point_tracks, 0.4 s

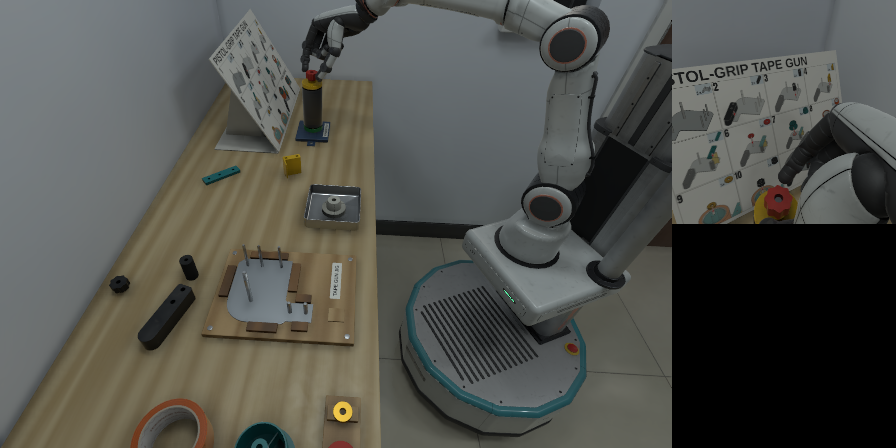R -63 -430 1051, -41 81 42, -61 -58 53, 26, tips 21 34 177, 21 100 178, 9 62 105, -14 57 94, -31 55 85. Base. Camera 1481, 2 -71 -70
0: (329.7, 23.9, 1.001)
1: (317.2, 71.5, 1.039)
2: (307.5, 65.4, 1.064)
3: (0.021, 0.034, 0.177)
4: (0.021, 0.100, 0.178)
5: (0.009, 0.062, 0.105)
6: (-0.014, 0.057, 0.094)
7: (-0.031, 0.055, 0.085)
base: (0.000, 0.000, 0.000)

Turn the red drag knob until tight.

0: (329.9, 26.3, 1.003)
1: (315.7, 72.8, 1.046)
2: (308.8, 68.0, 1.065)
3: (0.021, 0.042, 0.177)
4: (0.021, 0.093, 0.178)
5: (0.009, 0.061, 0.105)
7: (-0.030, 0.055, 0.085)
